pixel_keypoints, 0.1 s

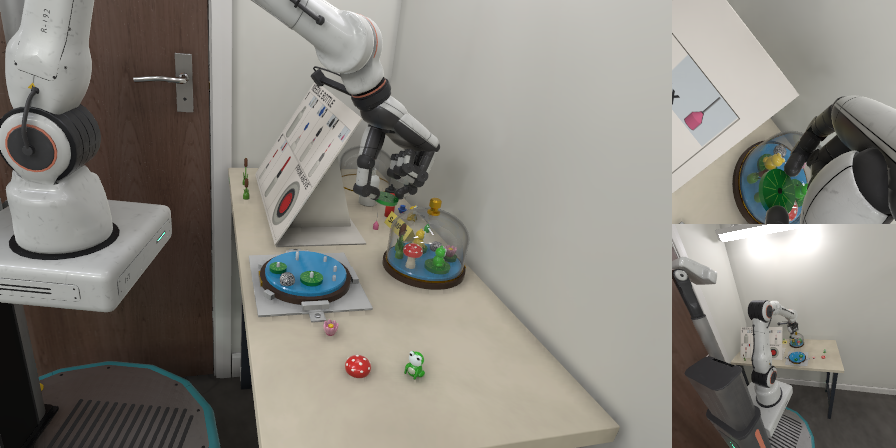R 96 -44 887, -10 95 29, 86 -6 51, 23, tips 24 36 155, 24 95 157, 9 64 89, -14 61 80, -31 59 73. Base. Camera 1233, 9 -90 -42

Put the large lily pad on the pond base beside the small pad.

R553370489535467495550468482t500508497i501492497m500499501r500500500l501500500 B500500500
